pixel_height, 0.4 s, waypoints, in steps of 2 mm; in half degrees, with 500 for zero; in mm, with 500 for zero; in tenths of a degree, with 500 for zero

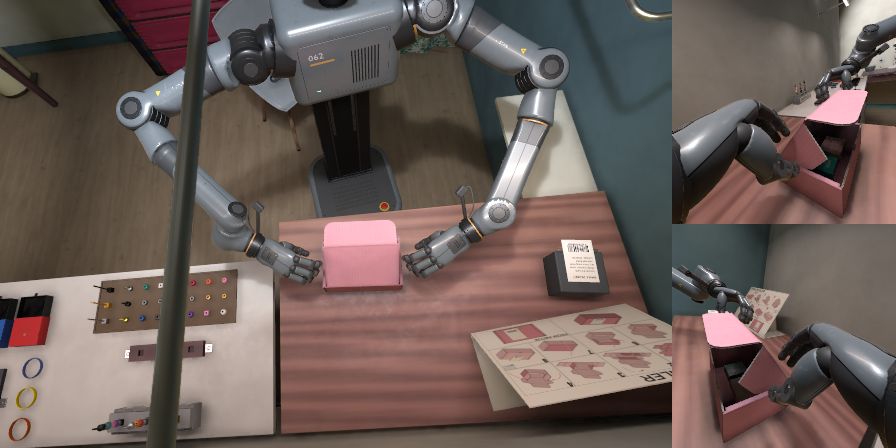R -157 913 236, 60 79 8, 60 -38 -70, 41, tips 17 17 123, 26 76 125, 6 75 124, -15 76 121. L 113 909 246, -61 80 3, 55 39 74, 41, tips 17 -18 123, 26 -75 124, 6 -76 124, -15 -76 121. Base. Camera 1858, -9 94 34, 100 10 0

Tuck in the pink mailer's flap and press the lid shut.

R303269457532507494501t500500500i500499500m500500500r500500500 L417243472514471502499t500499500i500500500m500500500r500500500 B500500500
